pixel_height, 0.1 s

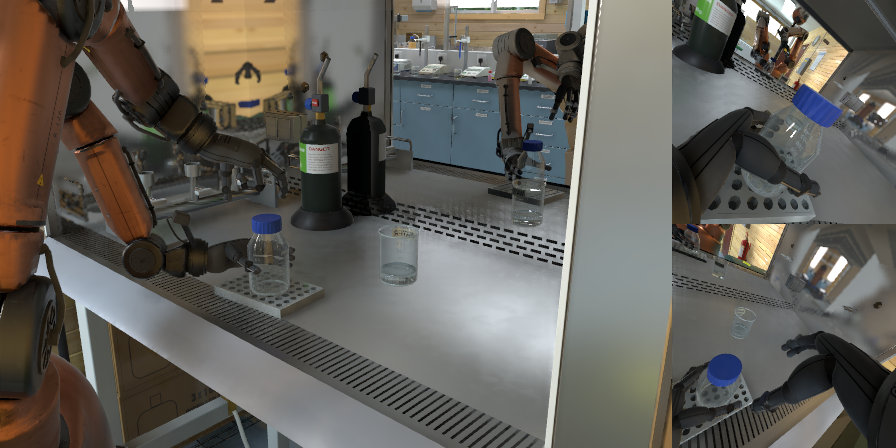R -129 269 987, 16 93 32, 98 -13 -13, 76, tips 13 -5 105, 19 83 105, 5 83 105, -8 34 55. L -111 406 1049, 87 13 -48, -48 -2 -87, 81, tips 13 12 102, 18 -89 104, 4 -89 105, -11 -87 102. Camera 475, 0 31 95, 100 1 0

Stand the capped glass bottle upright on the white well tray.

R254192206500500500501t500500500i500500500m500500500r500500499 L271260068500500500499t499500500i500499500m499499500r500497500
